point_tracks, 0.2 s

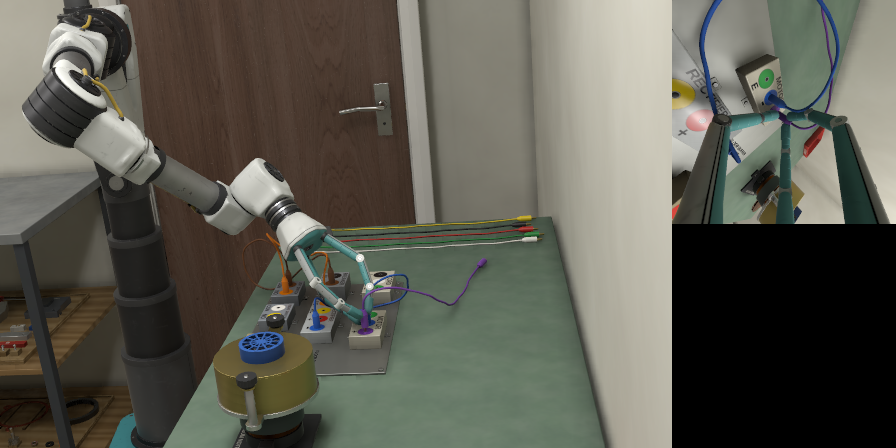R 39 145 1486, 59 73 -35, 24 -57 -79, 13, tips 0 -16 199, 10 6 198, -8 8 198. Base. Camera 664, -11 -94 -31
0: (316.2, 257.4, 1.529)
1: (356.5, 317.1, 1.499)
2: (361.7, 307.1, 1.473)
3: (0.000, -0.016, 0.199)
4: (0.010, 0.006, 0.198)
5: (-0.008, 0.008, 0.198)
base: (0.000, 0.000, 0.000)

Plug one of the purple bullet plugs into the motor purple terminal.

0: (316.8, 259.5, 1.531)
1: (357.9, 317.4, 1.497)
2: (361.1, 311.4, 1.481)
4: (0.001, 0.002, 0.196)
5: (0.000, 0.003, 0.196)
